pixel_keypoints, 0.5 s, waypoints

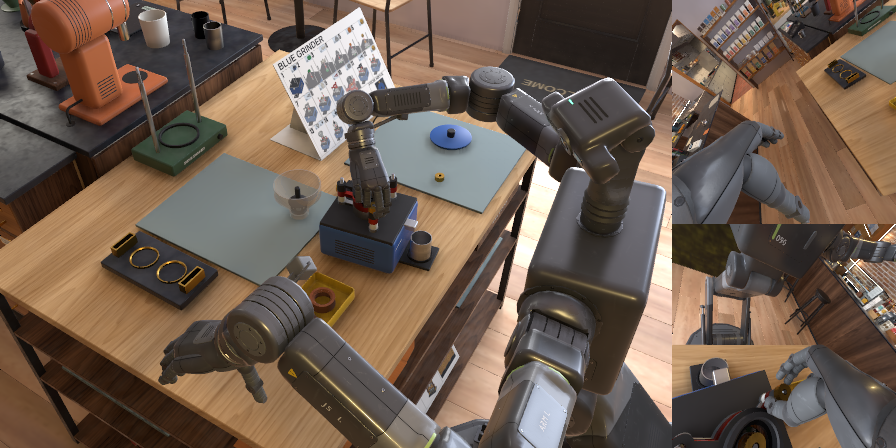R 90 -41 1455, 3 74 67, 28 64 -72, 29, tips 24 25 125, 24 68 126, 6 69 125, -10 41 66, -21 39 59. L -152 204 865, 2 73 68, 90 29 -34, 96, tips 15 12 123, 21 -106 124, 4 -106 125, -13 -107 122, -28 -104 102. Base. Camera 1142, -2 -73 -68

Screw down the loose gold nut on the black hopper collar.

R539408499536464497541478503t489505500i500492500m500492500r500500499l500501500 L372642500423752500350704500 B500500500
